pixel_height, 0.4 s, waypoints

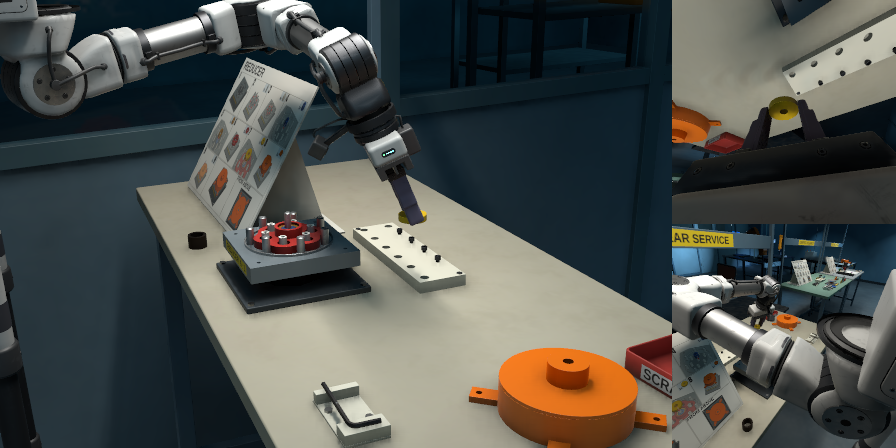R 96 358 1079, 38 93 4, -10 0 100, 38. Base. Camera 490, -1 33 94, 100 3 0

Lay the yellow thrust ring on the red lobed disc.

R309198138500500501490 B500500500
